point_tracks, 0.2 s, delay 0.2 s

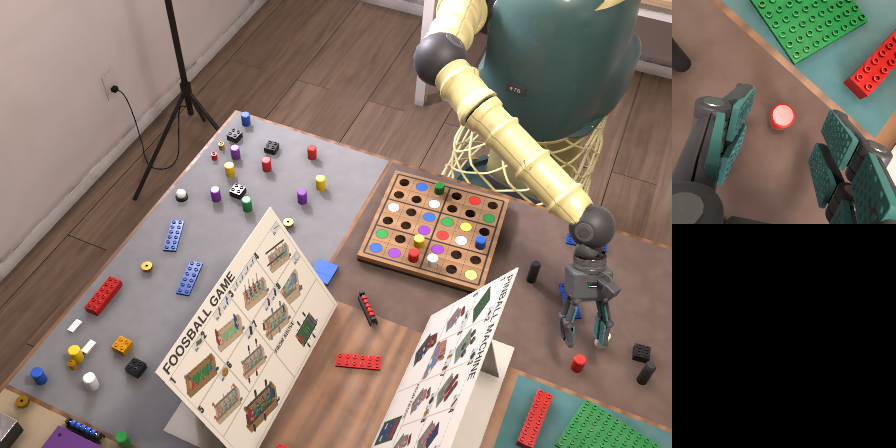R 509 226 1493, 4 95 30, -100 4 -1, 56. Base. Camera 1373, -1 -65 -76
0: (587.2, 278.9, 1.457)
1: (601.7, 332.6, 1.494)
2: (564.9, 334.2, 1.493)
base: (0.000, 0.000, 0.000)

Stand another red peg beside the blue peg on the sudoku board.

0: (586.6, 296.2, 1.460)
1: (597.7, 349.5, 1.497)
2: (566.9, 350.8, 1.496)
